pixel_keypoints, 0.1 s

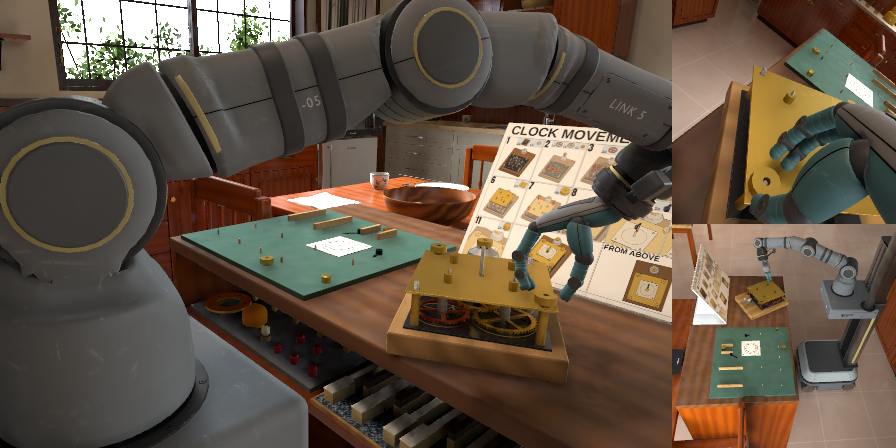R 245 72 575, -17 98 9, -69 -18 70, 31, tips 13 17 104, 20 61 105, 5 61 105. Base. Camera 323, 1 -97 -26

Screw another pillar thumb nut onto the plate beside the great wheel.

R724453509728612512686598494t500500500i500500500m500500500 B500500500
